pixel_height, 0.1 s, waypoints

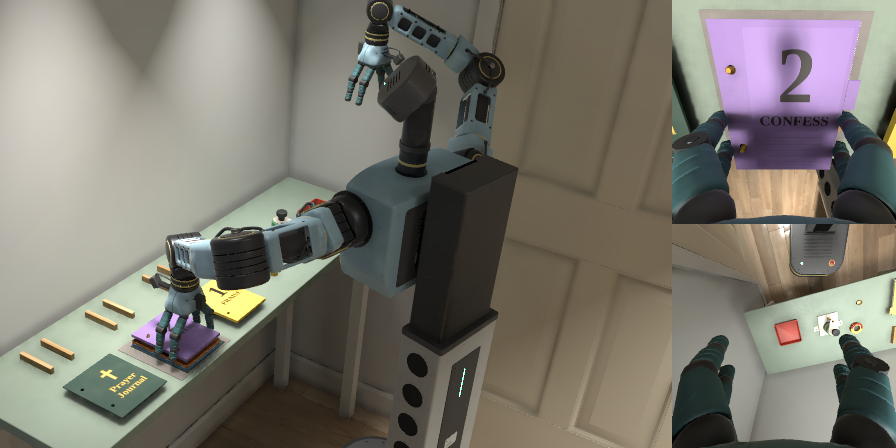R 147 688 1981, 0 100 0, -69 0 -72, 112, tips 19 -66 131, 19 66 131, -19 66 131, -19 -66 131. L -239 1065 1399, 0 100 1, 50 0 87, 111, tips 19 63 131, 19 -64 130, -19 -64 130, -19 63 131. Base. Camera 1104, 4 48 88, 100 -8 0

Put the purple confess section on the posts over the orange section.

R370092415500500500500t500500500i500500500m500500500r500500500 L185338032500500500485t500485503i500522505m500522505r500480504 B500500500
